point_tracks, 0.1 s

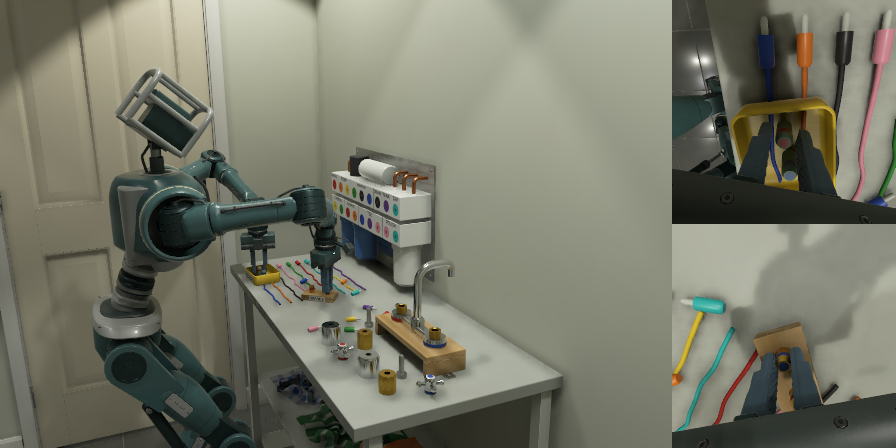R -25 188 1765, 4 97 24, -40 23 -89, 14. L -254 148 1975, 2 97 24, 99 -5 10, 24. Base. Camera 1444, -3 -97 -24
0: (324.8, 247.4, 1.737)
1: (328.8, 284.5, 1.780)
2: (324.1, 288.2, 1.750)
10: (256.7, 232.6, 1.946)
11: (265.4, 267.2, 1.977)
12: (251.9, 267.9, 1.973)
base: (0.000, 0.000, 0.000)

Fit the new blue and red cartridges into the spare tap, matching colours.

0: (324.6, 239.0, 1.729)
1: (327.7, 277.1, 1.766)
2: (324.9, 279.3, 1.748)
10: (257.0, 225.7, 1.937)
11: (266.5, 260.6, 1.968)
12: (251.5, 261.2, 1.965)
